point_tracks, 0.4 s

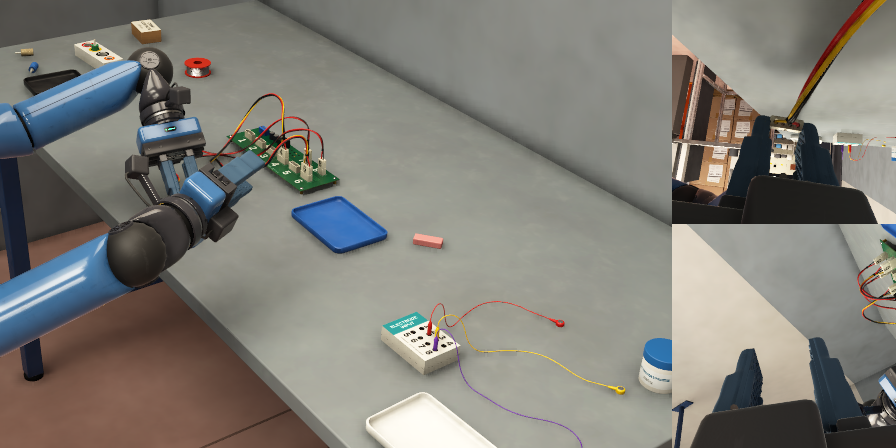R -120 -66 1404, 53 -46 72, -39 62 68, 38. L -225 -38 1607, 31 91 -28, 92 -22 32, 22. Camera 859, 4 -86 -51
0: (187.8, 214.0, 1.318)
1: (251.8, 158.8, 1.384)
2: (237.2, 187.5, 1.424)
10: (165.7, 128.1, 1.640)
11: (200.0, 195.1, 1.614)
12: (173.5, 200.8, 1.600)

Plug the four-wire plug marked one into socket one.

0: (187.8, 214.0, 1.318)
1: (251.8, 158.9, 1.384)
2: (237.2, 187.5, 1.424)
10: (173.3, 81.4, 1.644)
11: (208.7, 149.8, 1.639)
12: (196.8, 154.8, 1.639)
